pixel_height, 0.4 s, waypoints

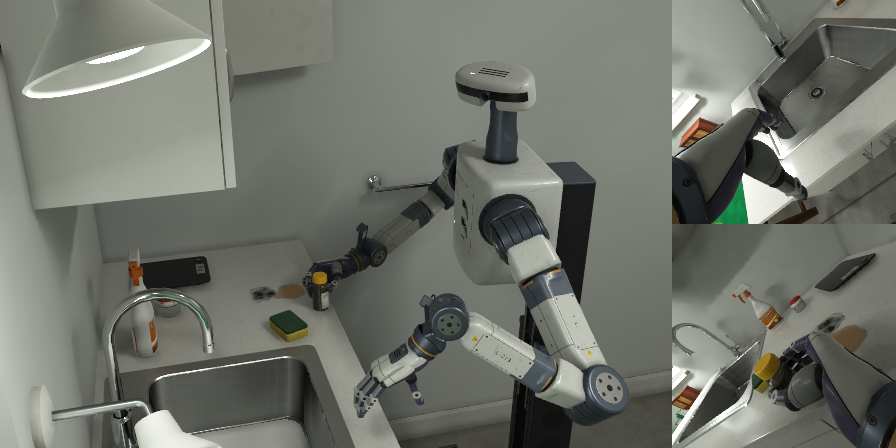R -63 1013 1809, -22 17 -96, -97 0 23, 40, tips 15 17 125, 21 72 126, 4 72 125, -12 71 122, -28 72 109. L 88 939 1214, 0 100 0, 100 0 9, 96, tips 15 12 123, 21 -106 124, 4 -106 125, -13 -107 122, -28 -104 102. Base. Camera 1077, -1 42 91, 100 2 0

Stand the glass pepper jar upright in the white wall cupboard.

R319285068500500500483t501515498i500494499m500498499r500496500l500498500 L389401138 B500500500
